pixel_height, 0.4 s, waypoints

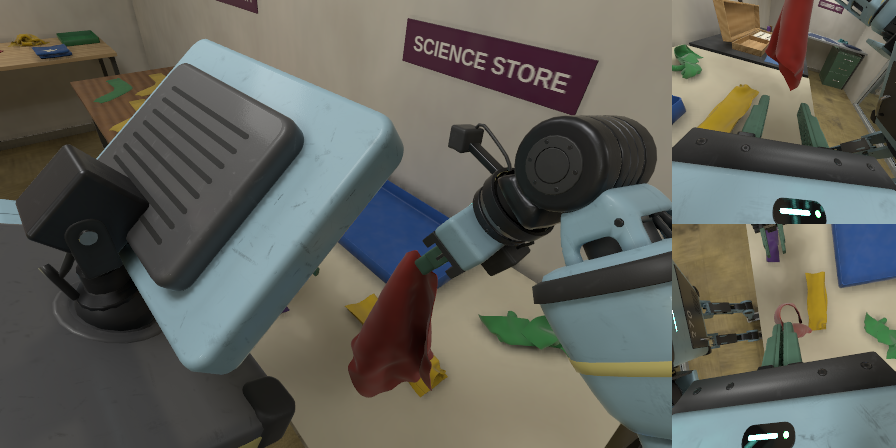R 121 314 331, -33 87 38, 75 0 66, 2. L -51 543 529, 65 17 -74, -75 -1 -66, 39. Base. Camera 714, 1 62 79, 100 -2 0

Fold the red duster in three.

R429261400500500500501 B500500500
